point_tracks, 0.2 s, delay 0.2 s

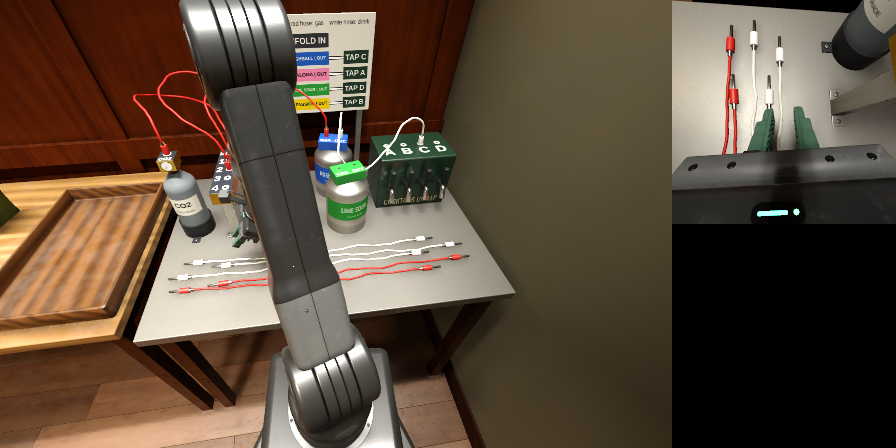R -275 41 802, -59 55 59, -18 -80 57, 23. Base. Head -2 45. Camera 697, 0 -71 -71
0: (254.4, 213.0, 0.732)
1: (235.9, 244.3, 0.790)
2: (236.2, 231.6, 0.815)
base: (0.000, 0.000, 0.000)
head: (-0.043, 0.786)

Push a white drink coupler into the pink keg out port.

0: (235.5, 226.5, 0.763)
1: (211.0, 254.6, 0.805)
2: (214.6, 243.0, 0.835)
